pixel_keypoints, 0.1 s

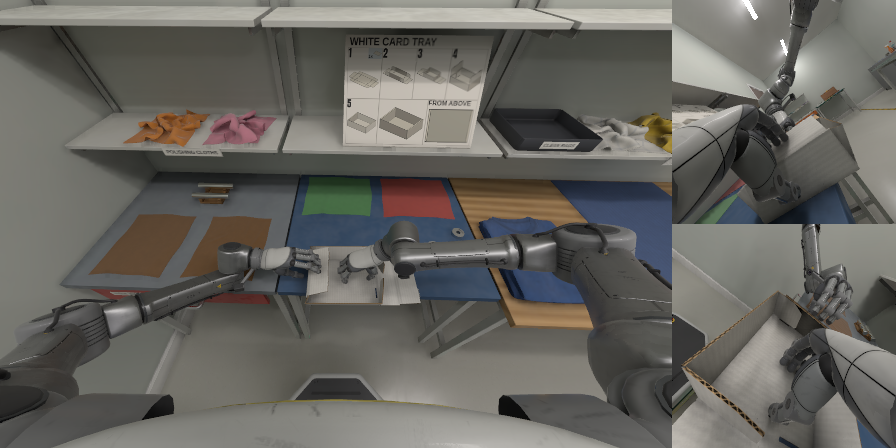R 73 182 749, 0 64 77, -100 0 0, 60, tips 13 14 134, 25 92 135, 6 88 135, -11 89 132. L -89 154 711, 70 45 55, -71 45 54, 67, tips 12 -9 134, 25 -92 135, 7 -93 136, -11 -92 131. Base. Head 0 50. Camera 709, 0 -64 -77

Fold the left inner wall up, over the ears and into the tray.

R524555512531582510512581510t500506499i500497500m500498500r500500500 L440552508464578503479567512t500500500i500500500m499503500r500500500 B500500500 E500500
